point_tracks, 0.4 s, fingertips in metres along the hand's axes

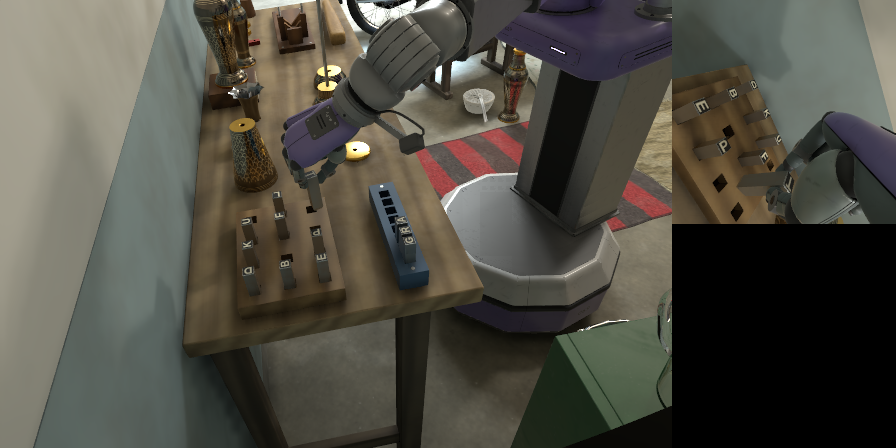R -35 -66 699, -6 40 91, -93 31 -20, 0, tips 15 36 121, 16 61 122, 7 32 70, -8 29 64, -17 31 57. Base. Camera 564, -9 -72 -69
0: (313.4, 131.0, 0.589)
1: (317.9, 176.4, 0.701)
2: (305.2, 180.3, 0.697)
3 thumb: (0.015, 0.036, 0.121)
4 index: (0.016, 0.061, 0.122)
5 middle: (0.007, 0.032, 0.070)
6 ring: (-0.008, 0.029, 0.064)
7 little: (-0.017, 0.031, 0.057)
base: (0.000, 0.000, 0.000)

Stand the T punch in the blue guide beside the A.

0: (351.5, 116.7, 0.594)
1: (333.1, 170.9, 0.698)
2: (325.1, 178.7, 0.687)
3 thumb: (0.017, 0.053, 0.113)
4 index: (0.019, 0.044, 0.116)
6 ring: (-0.008, 0.029, 0.063)
7 little: (-0.016, 0.031, 0.057)
